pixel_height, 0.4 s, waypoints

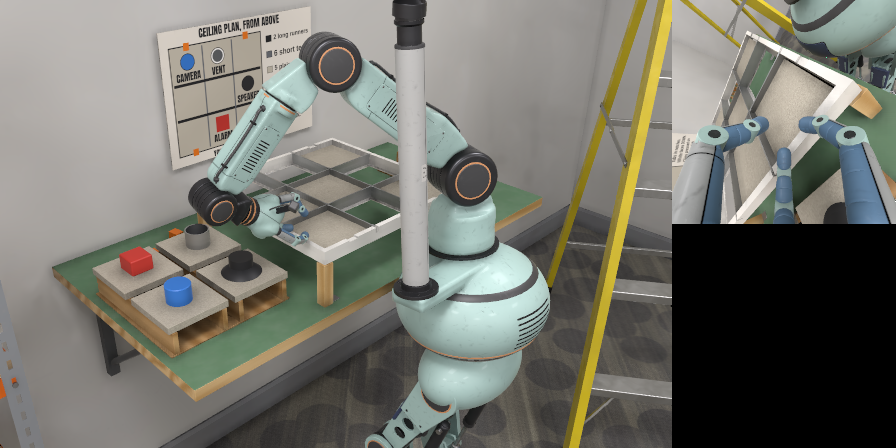R -83 724 1364, 61 52 60, -36 86 -37, 40, tips 0 -28 147, 24 14 147, -24 14 147. Base. Camera 891, 0 47 88, 100 0 0

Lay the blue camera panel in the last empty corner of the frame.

R299213187500500500499t500500500i500500500m500500500 B500500500
